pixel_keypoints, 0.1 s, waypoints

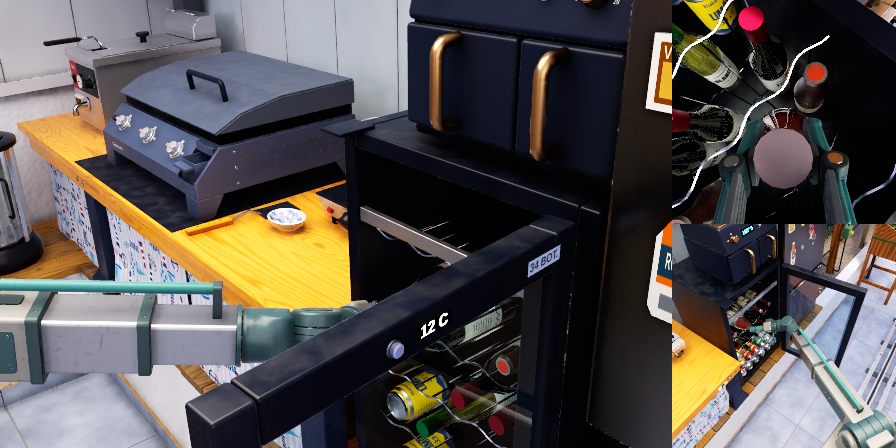R 82 158 1186, 47 4 88, -39 -89 25, 31. Base. Camera 981, -5 -91 -41

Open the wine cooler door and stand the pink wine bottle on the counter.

R499665471531649482529630471 B500500500
